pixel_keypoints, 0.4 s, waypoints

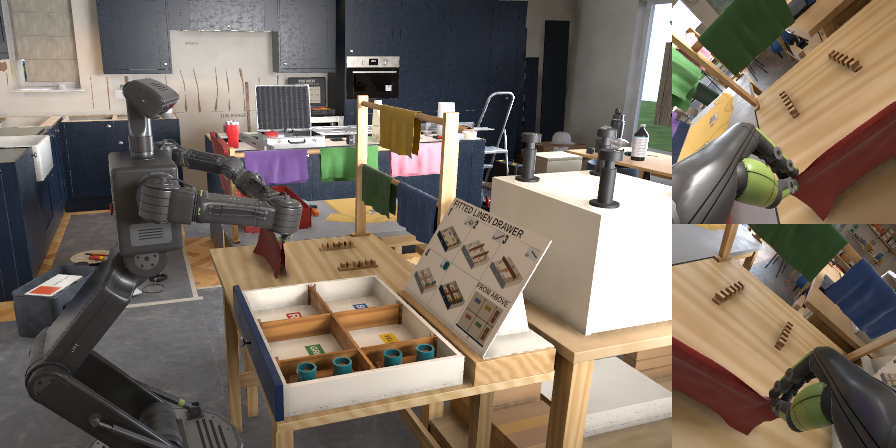R -174 47 1915, 2 96 29, 95 -10 29, 0, tips 15 37 124, 25 49 125, 6 49 125, -10 43 56, -22 42 51. L -260 -18 2141, 1 96 28, -95 10 -29, 0, tips 15 -33 125, 24 -46 124, 7 -48 126, -10 -43 56, -22 -41 51. Base. Camera 717, 0 -96 -28

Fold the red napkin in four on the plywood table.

R445457489444512489450511489t505534483i493484492m498484490r500500500l501499501 L428433490427483491432482491t504461481i493515492m497516490r500500500l500500500 B500500500
